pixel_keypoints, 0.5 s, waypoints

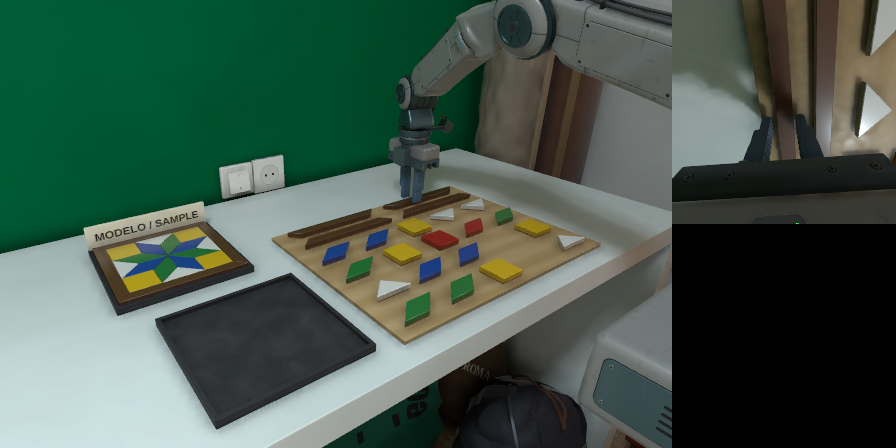R 169 -67 1064, 1 91 42, 57 34 -75, 26. Base. Camera 418, 0 -91 -42

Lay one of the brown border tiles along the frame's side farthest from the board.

R577378501567453497579460505 B500500500
